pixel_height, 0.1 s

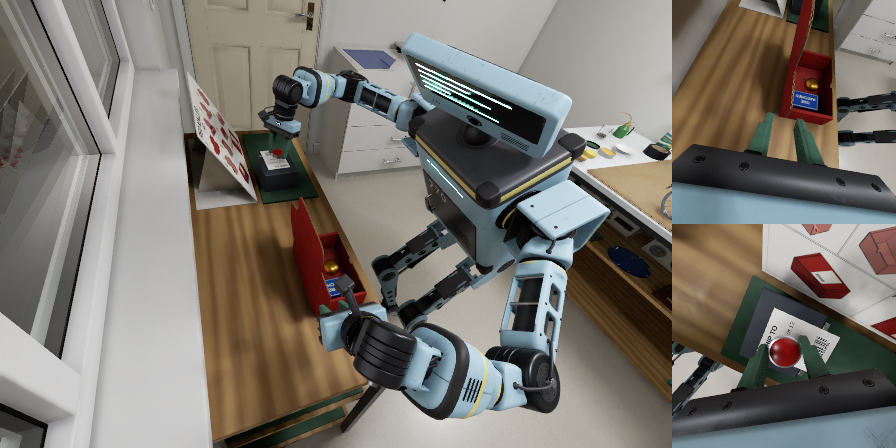R -105 607 915, -10 98 -17, -88 -1 48, 43. L 83 552 307, -24 70 67, 94 0 34, 30. Base. Camera 734, 11 71 70, 99 -16 0

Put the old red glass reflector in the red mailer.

R283160126499509499492 L332308182 B500500500
